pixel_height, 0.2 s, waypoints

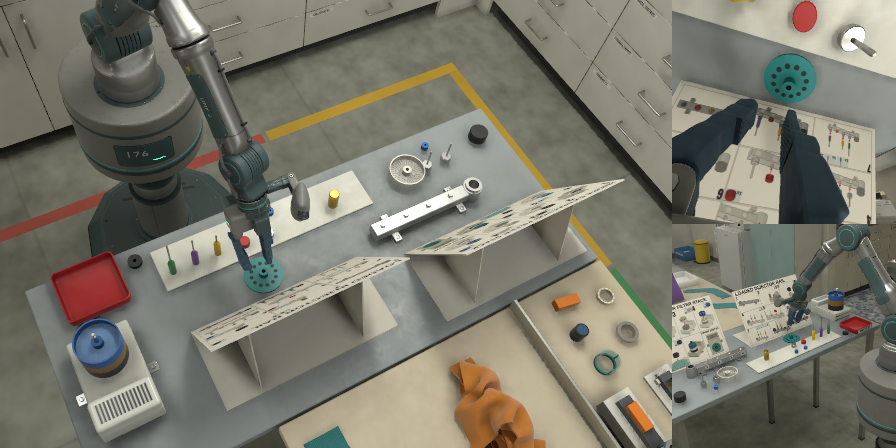R -35 1347 687, 18 92 -35, 89 0 45, 34. Base. Camera 1444, 8 86 50, 100 -9 0

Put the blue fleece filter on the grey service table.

R249253147501501500500 B500500500
